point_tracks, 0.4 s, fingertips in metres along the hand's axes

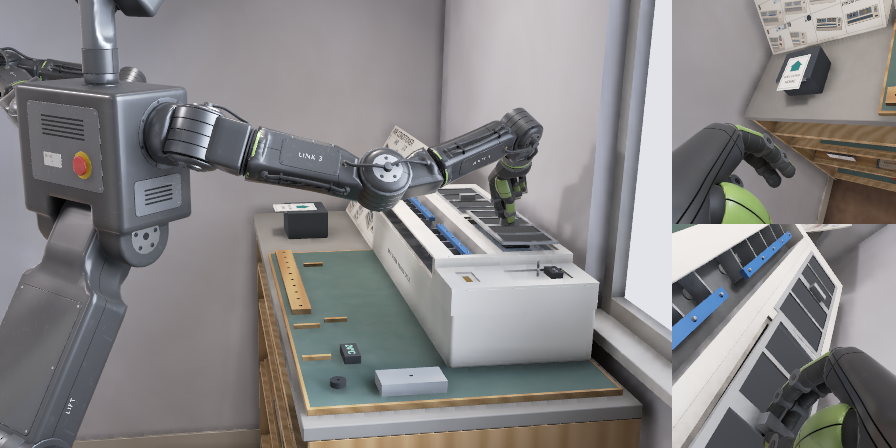R 348 -14 1699, 21 93 29, -16 -26 95, 7, tips 15 37 124, 23 58 125, 6 58 125, -10 42 56, -22 42 51. L -391 -143 2009, -1 96 27, -60 21 -77, 47, tips 15 -16 125, 24 -78 126, 6 -78 126, -10 -40 66, -21 -39 59. Base. Camera 639, 1 -97 -26
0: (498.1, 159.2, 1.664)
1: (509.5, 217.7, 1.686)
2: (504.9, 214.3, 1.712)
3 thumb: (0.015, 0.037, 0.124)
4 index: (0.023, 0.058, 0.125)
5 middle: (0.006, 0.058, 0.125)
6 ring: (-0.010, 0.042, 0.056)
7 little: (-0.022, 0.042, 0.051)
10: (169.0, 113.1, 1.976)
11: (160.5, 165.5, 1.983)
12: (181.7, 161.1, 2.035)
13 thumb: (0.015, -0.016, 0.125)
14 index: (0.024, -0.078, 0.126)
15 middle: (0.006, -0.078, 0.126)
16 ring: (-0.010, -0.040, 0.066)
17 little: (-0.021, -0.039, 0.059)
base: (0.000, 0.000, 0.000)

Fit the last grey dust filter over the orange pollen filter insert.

0: (496.9, 161.1, 1.661)
1: (508.5, 218.6, 1.689)
2: (504.8, 216.0, 1.708)
3 thumb: (0.017, 0.058, 0.115)
4 index: (0.022, 0.048, 0.121)
5 middle: (0.006, 0.047, 0.120)
6 ring: (-0.011, 0.042, 0.056)
10: (168.9, 113.1, 1.976)
11: (160.5, 165.5, 1.983)
12: (181.7, 161.1, 2.034)
13 thumb: (0.015, -0.015, 0.125)
14 index: (0.024, -0.079, 0.126)
15 middle: (0.006, -0.079, 0.126)
16 ring: (-0.010, -0.041, 0.066)
